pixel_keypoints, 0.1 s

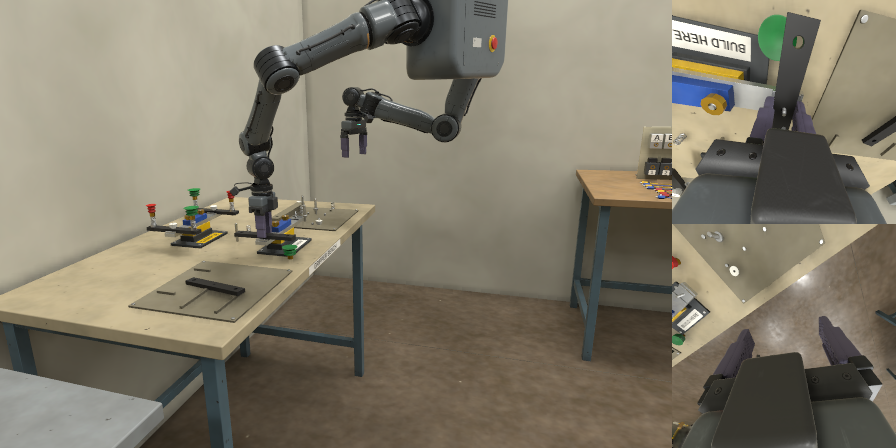R 70 -274 1924, 3 96 28, 66 -23 71, 94. L -227 26 1585, 2 96 28, -32 27 -91, 29. Base. Camera 544, -3 -96 -28

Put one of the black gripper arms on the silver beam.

R517345500 L426456498425514503430509495 B500500500
